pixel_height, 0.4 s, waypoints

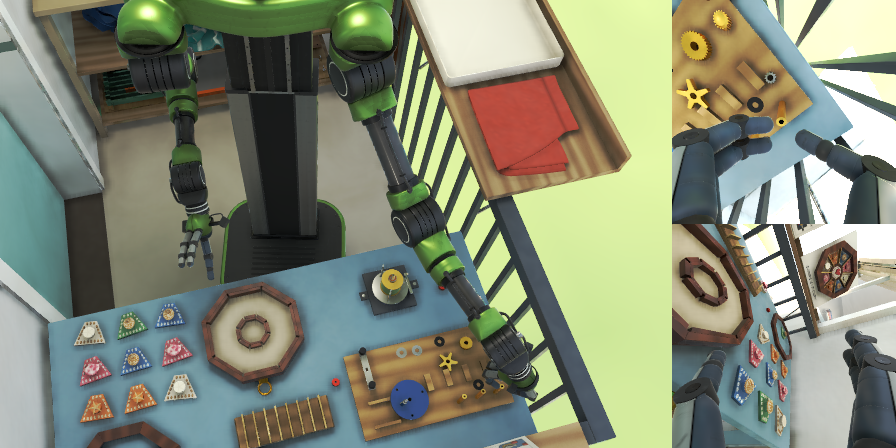R -304 1521 633, 6 15 -99, -26 -95 -16, 126, tips 0 -75 146, 12 74 147, -12 74 147. L 467 1583 352, -1 100 0, 85 0 -53, 21, tips 0 20 129, 12 -19 130, -12 -18 130. Base. Camera 1674, 3 89 45, 100 -3 0

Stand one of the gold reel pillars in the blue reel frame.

R198267153500500500500t500500500i500500500m500500500 L502386078501501499497t500497499i500503499m500502499 B500500500
